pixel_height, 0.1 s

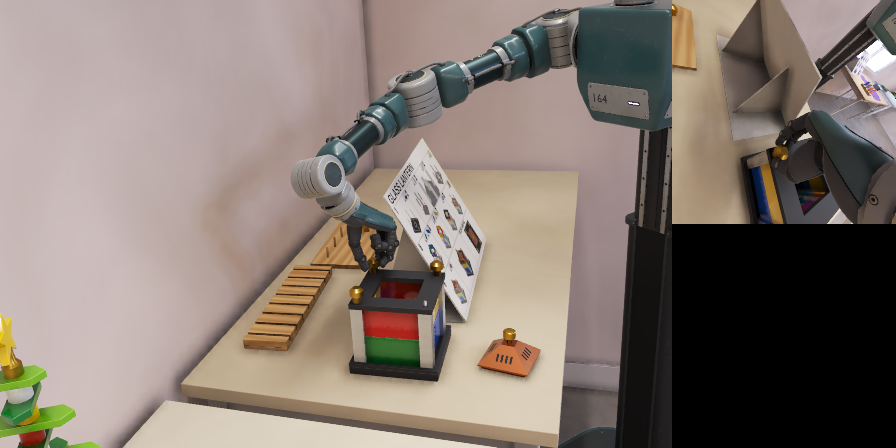R 20 556 1215, 0 100 -1, 86 0 51, 17, tips 16 32 124, 24 64 125, 6 64 124, -9 40 60, -21 39 55. Base. Camera 714, -3 36 93, 100 9 0

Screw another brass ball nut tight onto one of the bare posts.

R372261159500533500485t501522492i498489496m500493498r499500498l500500499 B500500500
